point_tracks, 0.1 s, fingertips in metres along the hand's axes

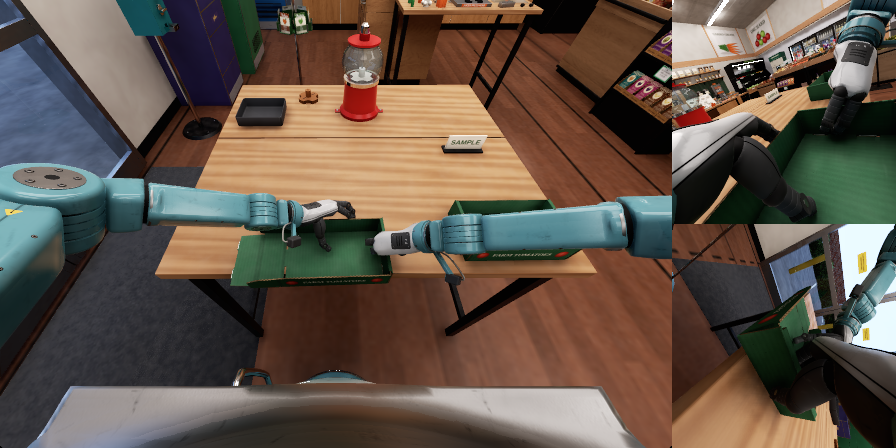R 120 57 626, -1 11 99, -100 2 -1, 4, tips 17 38 123, 23 57 124, 5 58 124. L 11 22 645, 46 60 65, -65 73 -21, 91, tips 17 5 123, 20 -95 127, 4 -106 125. Base. Head 0 54. Camera 1423, 0 -59 -81
0: (393.7, 244.2, 0.507)
1: (386.7, 245.3, 0.626)
2: (377.3, 245.4, 0.626)
3 thumb: (0.017, 0.038, 0.123)
4 index: (0.023, 0.057, 0.124)
5 middle: (0.005, 0.058, 0.124)
10: (315.8, 201.4, 0.567)
11: (325.5, 247.3, 0.633)
12: (352.6, 216.2, 0.657)
13 thumb: (0.017, 0.005, 0.123)
14 index: (0.020, -0.095, 0.127)
15 middle: (0.004, -0.106, 0.125)
base: (0.000, 0.000, 0.000)
head: (0.000, 0.940)

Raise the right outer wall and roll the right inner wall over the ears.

0: (393.3, 243.2, 0.507)
1: (385.4, 244.4, 0.626)
2: (377.6, 244.6, 0.626)
4 index: (0.024, 0.057, 0.124)
5 middle: (0.005, 0.059, 0.124)
10: (315.2, 205.3, 0.573)
11: (325.0, 249.9, 0.641)
12: (352.0, 219.0, 0.663)
13 thumb: (0.010, 0.005, 0.122)
14 index: (0.020, -0.093, 0.127)
